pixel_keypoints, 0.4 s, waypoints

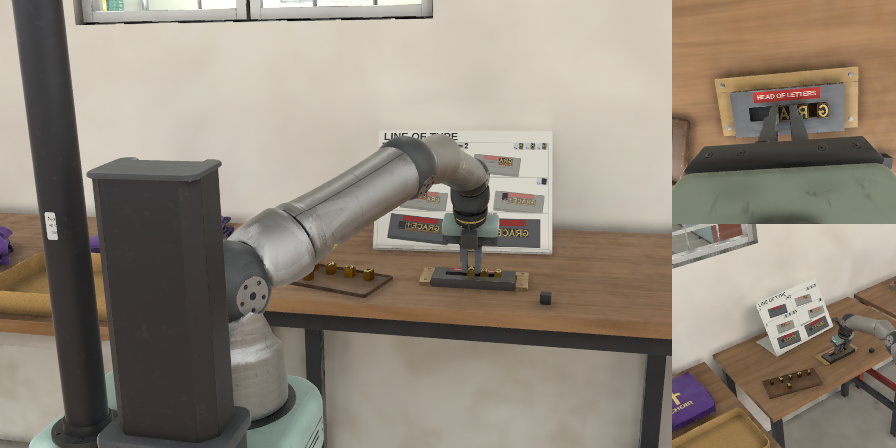R 285 89 1746, 11 81 57, 97 4 -24, 15. Base. Camera 608, -3 -96 -27

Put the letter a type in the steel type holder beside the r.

R637495499634563498644565500 B500500500
